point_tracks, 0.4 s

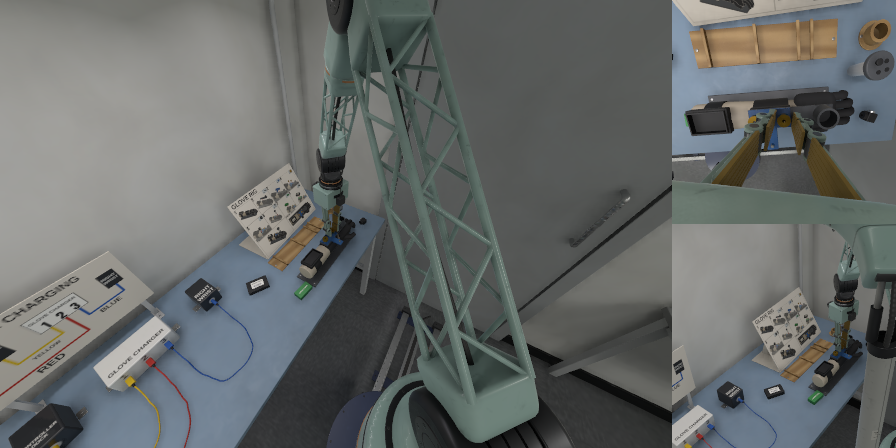R -19 21 1009, 0 72 69, 69 -50 52, 33. Base. Head -14 44. Camera 857, 0 -72 -69
0: (330.5, 207.0, 0.926)
1: (326.7, 230.7, 0.995)
2: (334.9, 224.6, 1.023)
base: (0.000, 0.000, 0.000)
head: (-0.252, 0.764)

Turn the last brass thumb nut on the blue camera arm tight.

0: (330.5, 206.9, 0.925)
1: (330.2, 231.7, 0.989)
2: (331.6, 223.4, 1.027)
